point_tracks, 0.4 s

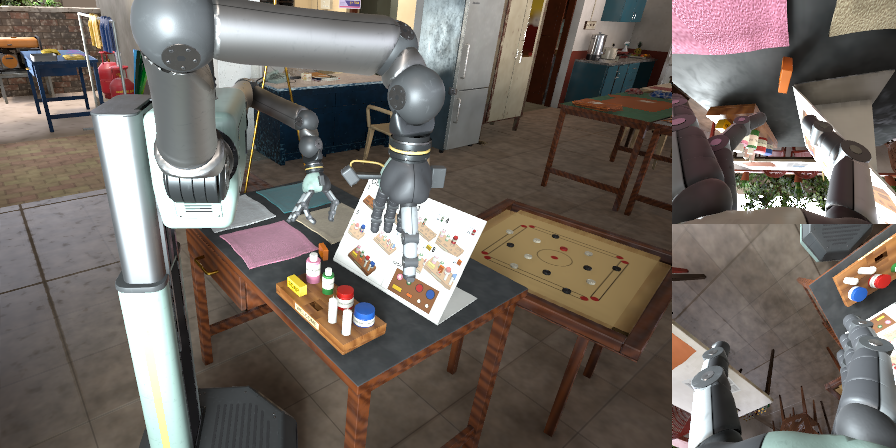R 99 34 716, -4 89 45, -11 -45 89, 126, tips 0 -75 145, 23 74 147, 0 74 147, -23 74 147. L -46 -20 1452, 15 99 3, 91 -15 39, 42, tips 0 31 145, 23 -102 130, 0 -29 147, -23 -103 129. Base. Camera 1565, 4 -89 -45
0: (405.6, 173.0, 0.662)
1: (408.5, 268.9, 0.651)
2: (387.3, 223.4, 0.781)
3: (0.000, -0.075, 0.145)
4: (0.023, 0.074, 0.147)
5: (0.000, 0.074, 0.147)
6: (-0.023, 0.074, 0.147)
10: (315.2, 180.0, 1.448)
11: (329.6, 215.5, 1.465)
12: (311.9, 218.3, 1.440)
13: (0.000, 0.031, 0.145)
14: (0.023, -0.102, 0.130)
15: (0.000, -0.029, 0.147)
16: (-0.023, -0.103, 0.129)
base: (0.000, 0.000, 0.000)

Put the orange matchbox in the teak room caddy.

0: (405.7, 173.0, 0.662)
1: (408.6, 268.9, 0.651)
2: (387.4, 223.3, 0.781)
10: (313.3, 185.2, 1.480)
11: (328.1, 219.8, 1.483)
12: (310.3, 222.4, 1.462)
13: (0.000, 0.030, 0.145)
16: (-0.023, -0.102, 0.129)
